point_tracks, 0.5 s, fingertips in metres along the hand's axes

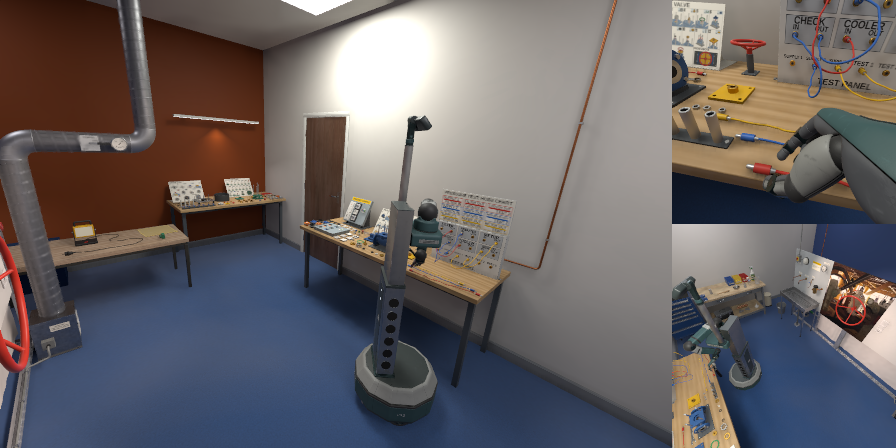R 584 314 2100, -38 62 69, 84 -9 54, 14, tips 15 27 125, 16 67 125, 6 44 74. Base. Camera 1711, 5 -96 -28
0: (422.3, 256.4, 2.017)
1: (411.3, 265.3, 2.091)
2: (414.4, 264.5, 2.109)
3 thumb: (0.015, 0.027, 0.125)
4 index: (0.016, 0.067, 0.125)
5 middle: (0.006, 0.044, 0.074)
base: (0.000, 0.000, 0.000)

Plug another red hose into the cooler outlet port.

0: (422.1, 257.6, 2.009)
1: (411.1, 266.5, 2.083)
2: (414.2, 265.8, 2.101)
4 index: (0.016, 0.067, 0.126)
